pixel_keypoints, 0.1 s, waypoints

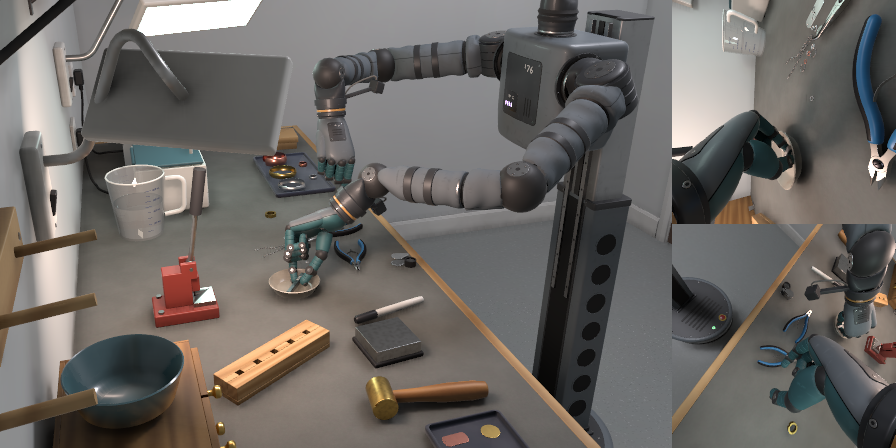R 6 -95 1459, -10 68 72, 25 72 -65, 23, tips 15 20 125, 15 73 126, 6 44 74, -10 40 66, -21 39 59. L -67 96 1246, -24 96 -14, 91 17 -38, 0, tips 16 -36 124, 16 -55 125, 6 -45 63, -10 -43 56, -22 -42 51. Camera 617, 0 -91 -41

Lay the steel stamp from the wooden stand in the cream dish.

R508366500499424498504441501t500501500i500500500m500500500r500500500l500500500 L478483500468580500457575501t500505500i499493500m500500502r500501501l501501501
